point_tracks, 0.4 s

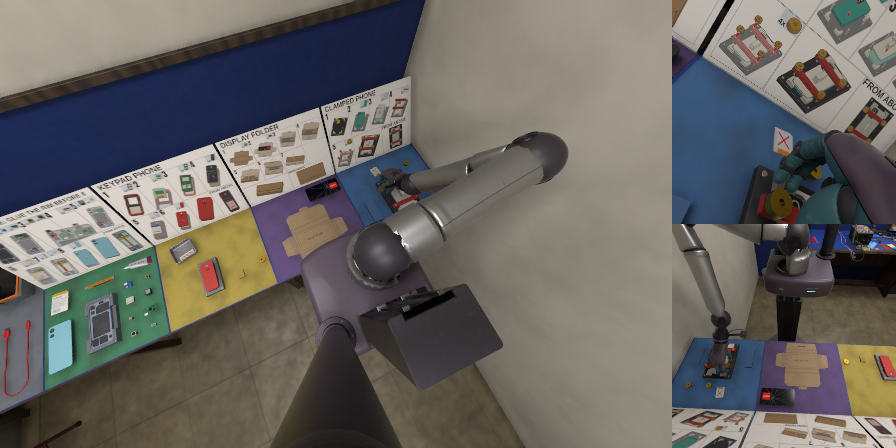R 223 -169 1003, 1 33 95, -26 -91 32, 39, tips 15 20 124, 24 74 125, 6 74 125, -10 40 66, -21 39 60. Base. Camera 932, 0 -36 -93
0: (390.8, 170.5, 0.889)
1: (386.9, 190.9, 0.993)
2: (382.6, 179.6, 1.012)
3: (0.015, 0.020, 0.124)
4: (0.024, 0.074, 0.125)
5: (0.006, 0.074, 0.125)
6: (-0.010, 0.040, 0.066)
7: (-0.021, 0.039, 0.060)
base: (0.000, 0.000, 0.000)

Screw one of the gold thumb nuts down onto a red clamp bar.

0: (392.0, 169.9, 0.890)
1: (387.8, 187.3, 0.999)
2: (382.4, 182.3, 1.007)
3: (0.015, 0.031, 0.124)
4: (0.024, 0.062, 0.125)
5: (0.006, 0.063, 0.125)
